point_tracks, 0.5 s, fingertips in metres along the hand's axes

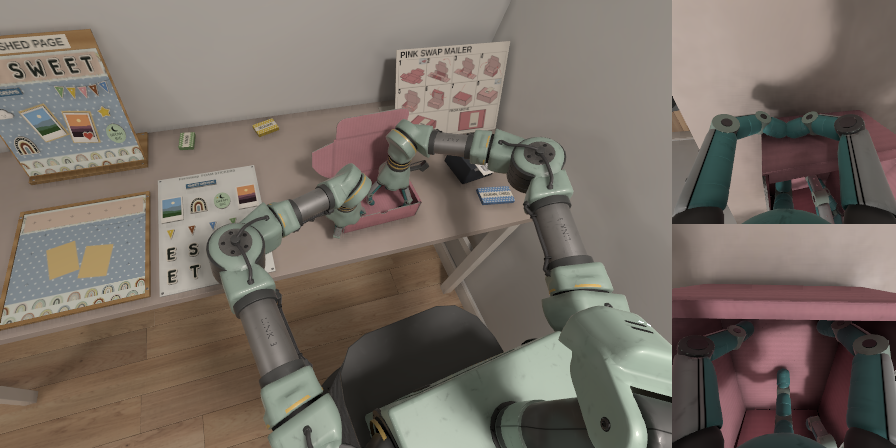R 152 -78 1006, -7 53 85, -19 83 -53, 79, tips 0 -46 147, 44 24 147, -40 22 147. L 11 -3 945, -8 33 94, -75 -64 17, 9, tips 0 10 128, 6 -1 128, -18 -11 131. Base. Camera 822, 7 -52 -85
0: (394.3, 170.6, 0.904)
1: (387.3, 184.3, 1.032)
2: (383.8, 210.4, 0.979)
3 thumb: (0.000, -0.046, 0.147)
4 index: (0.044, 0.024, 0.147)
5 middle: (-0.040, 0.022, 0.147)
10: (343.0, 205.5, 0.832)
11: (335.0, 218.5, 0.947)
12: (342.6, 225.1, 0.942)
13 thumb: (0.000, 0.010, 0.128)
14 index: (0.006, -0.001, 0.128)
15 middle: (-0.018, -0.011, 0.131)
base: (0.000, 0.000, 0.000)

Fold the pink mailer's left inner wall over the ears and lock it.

0: (394.0, 175.8, 0.919)
1: (387.1, 188.6, 1.046)
2: (383.8, 214.2, 0.996)
3 thumb: (0.000, -0.047, 0.147)
4 index: (0.039, 0.023, 0.148)
5 middle: (-0.039, 0.027, 0.148)
10: (343.7, 206.1, 0.838)
11: (336.7, 220.3, 0.953)
12: (342.0, 224.8, 0.949)
13 thumb: (0.000, 0.001, 0.124)
14 index: (-0.006, 0.003, 0.119)
15 middle: (-0.004, 0.000, 0.122)
